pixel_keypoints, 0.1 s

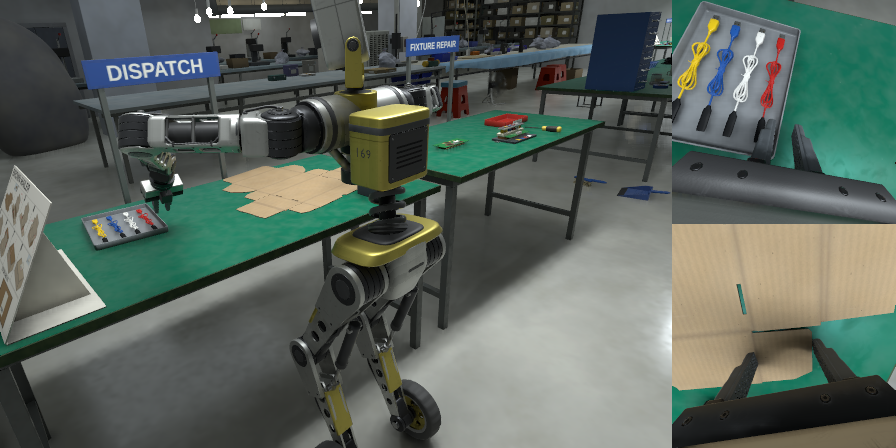R 101 -186 1764, 4 91 42, 51 -38 77, 76. L -545 -51 1387, -30 58 76, 81 -27 53, 24. Base. Camera 552, -4 -92 -40

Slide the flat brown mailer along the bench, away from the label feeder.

R519392481515441484525432479 L326437500333472500319477500 B500500500
